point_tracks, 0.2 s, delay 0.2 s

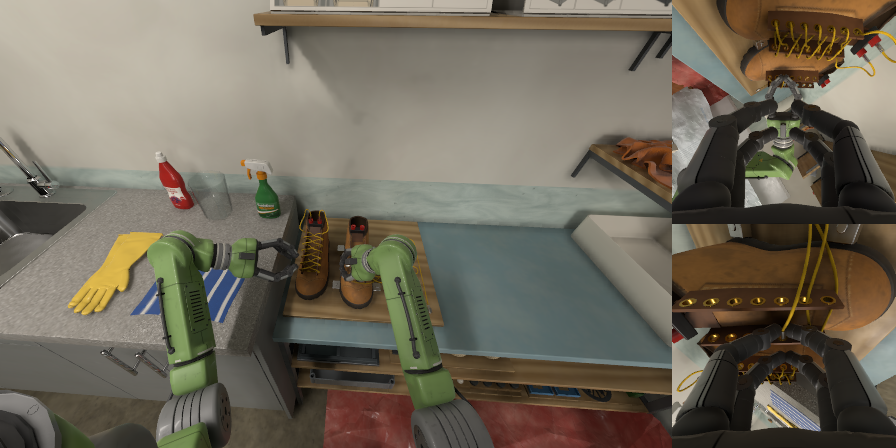R 38 125 760, -34 23 91, -1 97 -24, 2, tips 18 -9 146, 18 8 146, -18 7 147, -18 -5 147. L -117 96 652, 84 14 52, 2 -97 24, 14, tips 18 15 147, 18 -15 146, -18 -14 146, -18 15 146. Base. Camera 727, 1 -74 -67
0: (365.6, 261.2, 0.650)
1: (347.5, 261.2, 0.762)
2: (347.6, 268.5, 0.757)
3: (0.018, -0.009, 0.146)
4: (0.018, 0.008, 0.146)
5: (-0.018, 0.007, 0.147)
6: (-0.018, -0.005, 0.147)
10: (241.0, 256.8, 0.590)
11: (289.8, 253.7, 0.656)
12: (289.0, 267.0, 0.648)
13: (0.018, 0.015, 0.147)
14: (0.018, -0.015, 0.146)
15: (-0.018, -0.014, 0.146)
16: (-0.018, 0.015, 0.146)
base: (0.000, 0.000, 0.000)

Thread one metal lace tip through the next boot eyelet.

0: (365.5, 261.2, 0.650)
1: (347.4, 258.9, 0.764)
2: (347.5, 270.7, 0.755)
3: (0.018, -0.015, 0.147)
4: (0.018, 0.015, 0.146)
5: (-0.018, 0.015, 0.146)
6: (-0.018, -0.015, 0.146)
10: (241.1, 256.9, 0.590)
11: (289.8, 253.7, 0.656)
12: (289.0, 267.0, 0.648)
13: (0.018, 0.016, 0.146)
16: (-0.018, 0.014, 0.146)
